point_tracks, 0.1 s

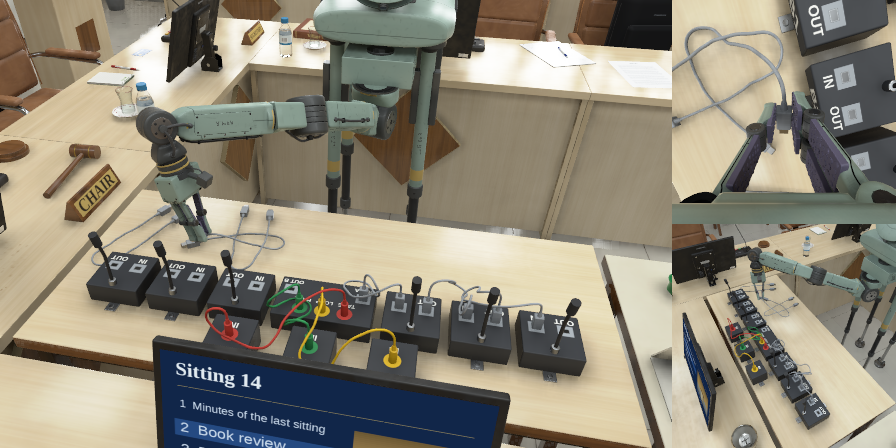R -296 14 1198, 23 85 47, -45 53 -72, 17. Base. Camera 827, 1 -80 -60
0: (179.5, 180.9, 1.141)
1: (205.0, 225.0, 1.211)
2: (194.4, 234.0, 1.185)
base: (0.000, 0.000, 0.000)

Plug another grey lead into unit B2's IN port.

0: (177.8, 179.8, 1.146)
1: (203.3, 227.5, 1.199)
2: (196.5, 232.0, 1.185)
